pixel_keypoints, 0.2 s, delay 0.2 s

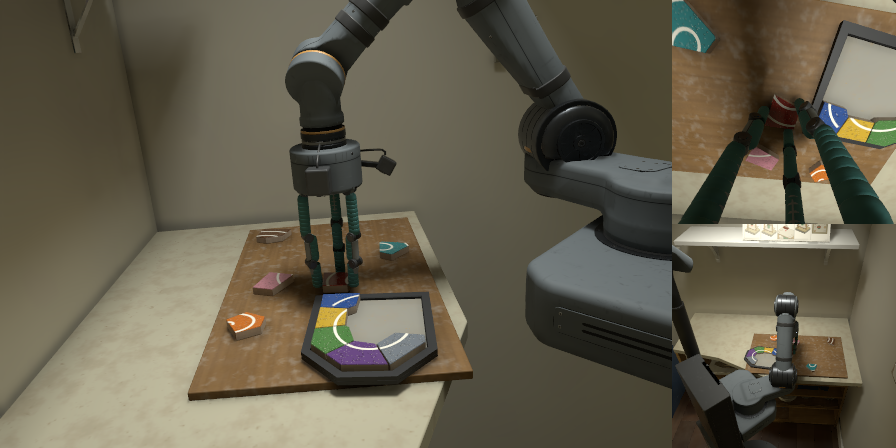R 1 75 861, 9 94 33, 77 14 -62, 47. Base. Camera 1243, -8 -94 -33

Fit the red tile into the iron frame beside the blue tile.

R491438491483546490514557494 B500500500
